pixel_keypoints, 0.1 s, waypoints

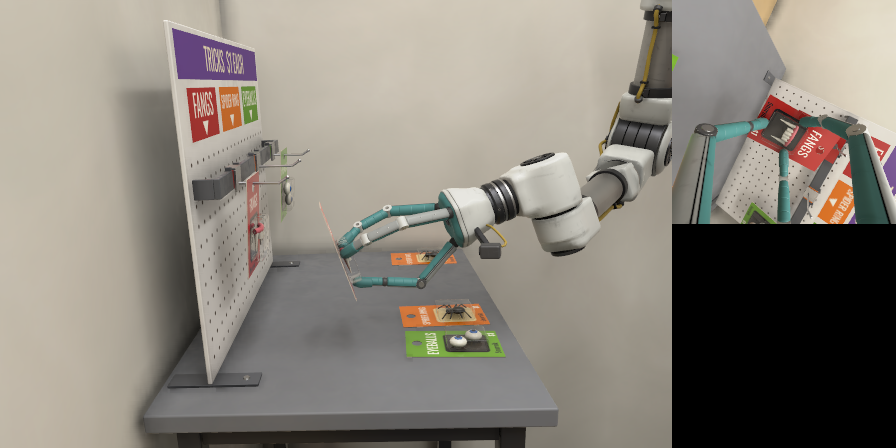R 22 48 752, -93 36 1, -36 -92 -17, 54, tips 0 -33 199, 30 17 199, -29 16 199. Base. Camera 1192, -5 -97 -25

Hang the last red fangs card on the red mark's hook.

R576509487492549492488488490t500505499i491496498m509496499 B500500500
